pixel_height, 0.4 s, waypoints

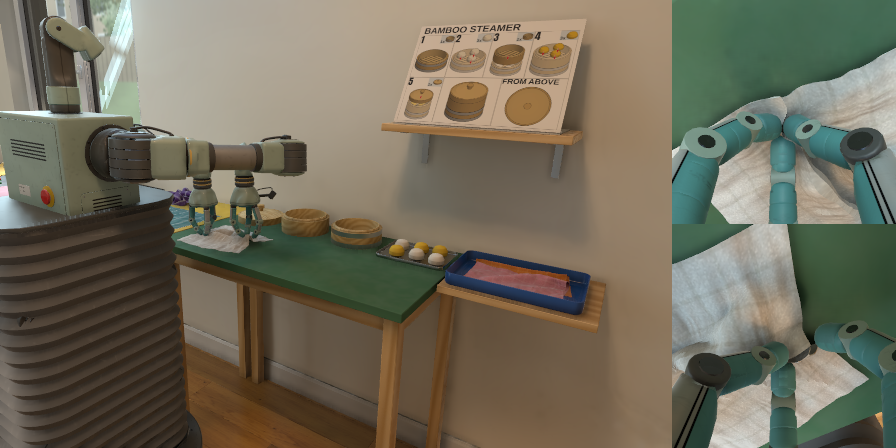R -272 443 1399, 2 100 -4, -6 -4 -100, 17, tips 0 -5 146, 28 16 147, -11 6 148. L -429 468 1482, 0 100 1, 51 0 86, 4, tips 0 9 147, 9 -6 147, -9 -6 147. Base. Camera 484, 1 28 96, 100 -3 0

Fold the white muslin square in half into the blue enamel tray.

R246231041500500500485t500501499i500500500m507496497 L203226029500500500496t500496498i495503498m505504498 B500500500
